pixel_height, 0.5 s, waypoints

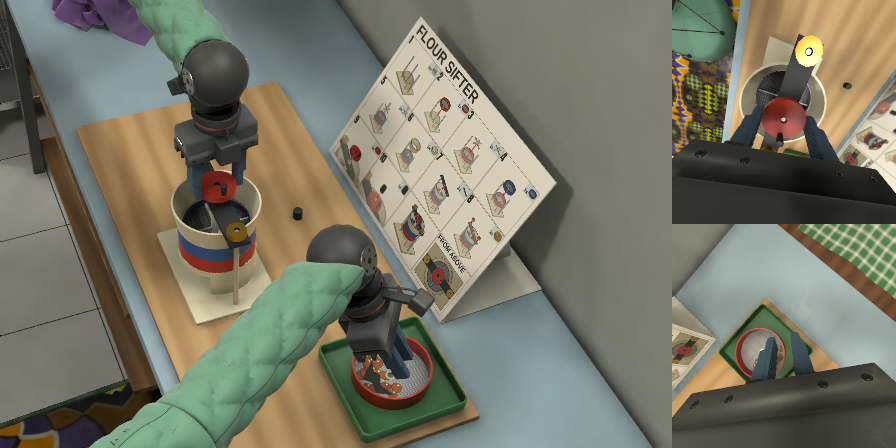R 181 1211 872, 46 88 -9, -19 0 -98, 20. L -89 1162 1146, 0 100 0, 86 0 50, 57. Base. Camera 1369, 6 73 68, 100 -7 0

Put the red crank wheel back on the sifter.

R401361158500500500500 L216187194500500500490 B500500500
